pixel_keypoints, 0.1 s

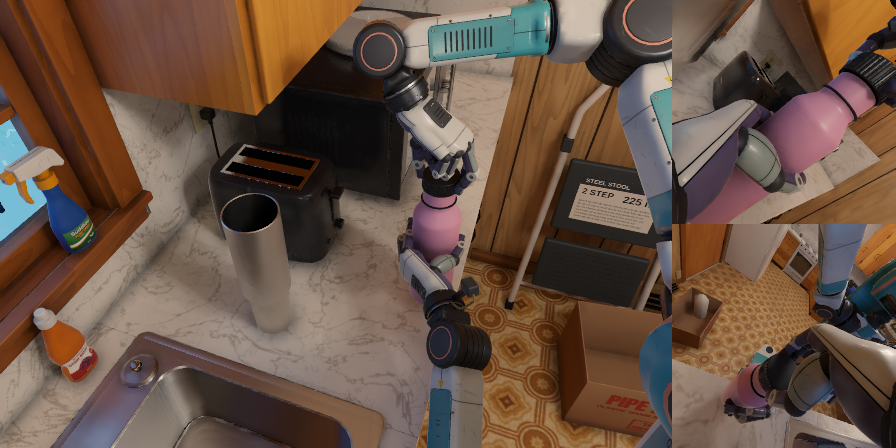R 165 -73 760, 5 71 70, 84 35 -41, 49, tips 15 15 122, 24 79 123, 6 79 124, -8 28 64, -17 31 57. L 179 17 865, 47 -63 61, 88 30 -37, 68, tips 15 -7 123, 21 -97 121, 4 -83 123, -13 -86 119, -28 -95 102. Camera 809, -4 -71 -70

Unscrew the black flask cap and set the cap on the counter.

R616307491592402491622421493t504548477i497470493m499472490r500500499l501500501 L573583499619521503580502497t504448481i500525502m501521495r500505500l500501500
